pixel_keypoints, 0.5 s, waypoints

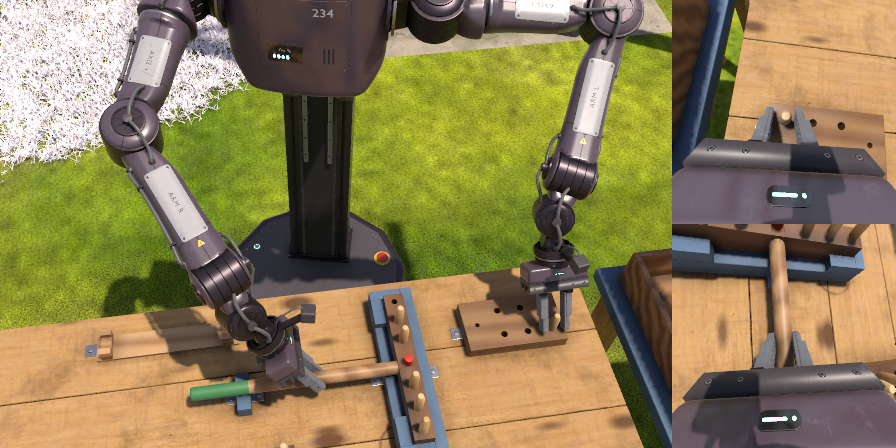R -35 268 1307, 56 60 58, 15 61 -78, 23. L 401 183 1376, 9 95 29, -98 13 -12, 30. Camera 1250, 1 -60 -80

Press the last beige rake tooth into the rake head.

R439676500480721493481734507 L715554500710647501720645499
